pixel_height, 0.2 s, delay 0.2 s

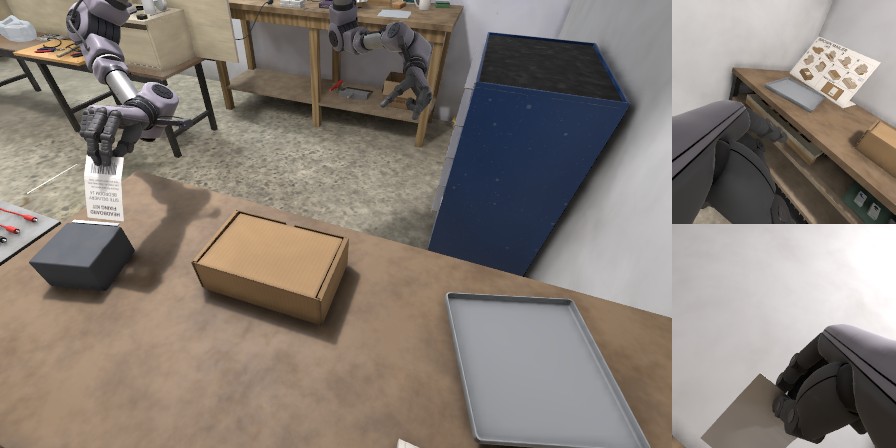R -406 338 515, -12 50 -86, 0 -86 -51, 0, tips 16 46 120, 21 56 124, 5 54 123, -12 43 56, -28 41 51. L 179 408 880, -61 57 -55, -67 0 74, 71, tips 15 12 123, 26 -103 125, 5 -44 74, -11 -40 66, -27 -38 60. Base. Camera 561, 1 69 73, 100 -1 0

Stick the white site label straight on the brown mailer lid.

R156164227500503499500t505528483i498479489m500485491r500500500l500500500 L400110153500500500499t500500500i500498499m500500500r500500500l500500500 B500500500
